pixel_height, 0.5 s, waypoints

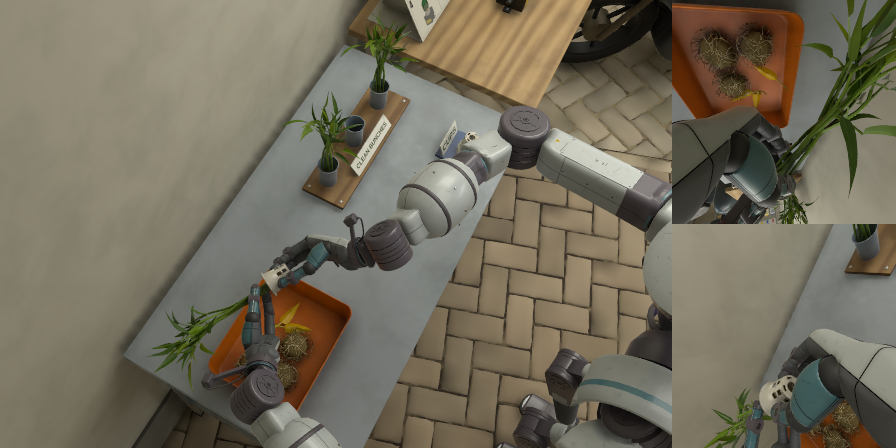R -97 1345 534, -82 22 -53, -29 65 71, 34, tips 21 31 153, 30 86 154, 5 85 154. L -150 1363 494, -7 -16 99, -16 -97 -17, 20, tips 21 -36 153, 34 -74 154, 9 -77 154. Base. Camera 1598, 1 90 44, 100 -2 0

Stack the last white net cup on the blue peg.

R286271256500500500485t502528491i499481494m501489496 L256295235500500500485t504468488i497516494m499513495 B500500500
